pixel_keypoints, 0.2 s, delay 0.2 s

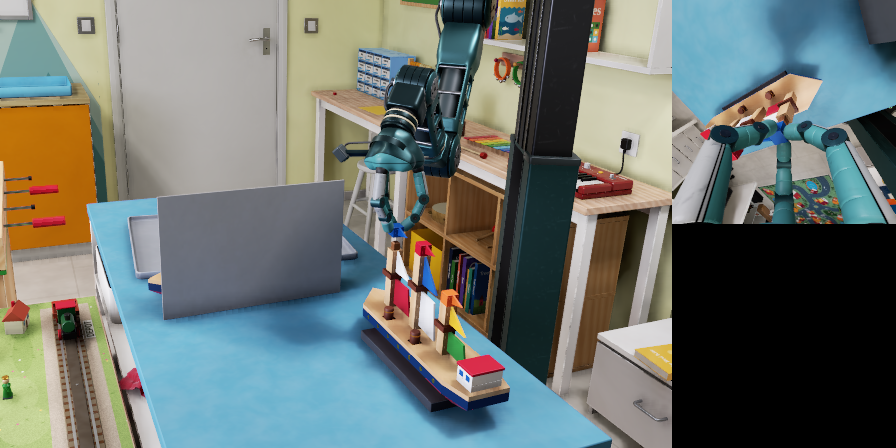R 100 -2 1237, 1 98 18, 59 -15 79, 13, tips 0 -18 152, 8 4 148, -15 9 152. Base. Camera 624, 3 -94 -34

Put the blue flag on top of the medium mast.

R557404504554510509560507500t500511494i501498500m508488494 B500500500
